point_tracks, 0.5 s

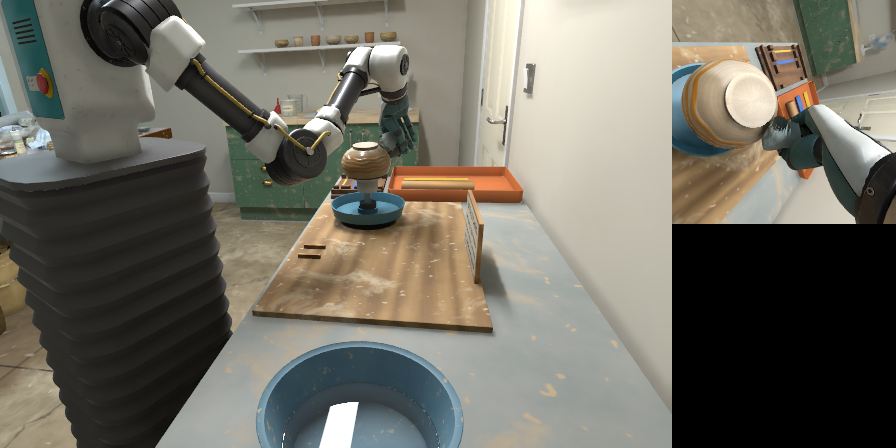R 165 -186 1065, 42 88 22, -19 -15 97, 0, tips 15 47 121, 23 59 125, 4 56 125, -13 51 122, -28 54 109. Base. Camera 412, -5 -93 -36
0: (381.9, 104.0, 1.038)
1: (402.1, 148.9, 1.055)
2: (399.3, 149.1, 1.074)
3: (0.015, 0.047, 0.121)
4: (0.023, 0.059, 0.125)
5: (0.004, 0.056, 0.125)
6: (-0.013, 0.051, 0.122)
7: (-0.028, 0.054, 0.109)
base: (0.000, 0.000, 0.000)

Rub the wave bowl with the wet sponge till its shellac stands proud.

0: (383.9, 113.1, 1.092)
1: (398.8, 157.4, 1.113)
2: (394.5, 157.6, 1.131)
3: (0.018, 0.067, 0.111)
4: (0.020, 0.041, 0.118)
5: (0.004, 0.048, 0.121)
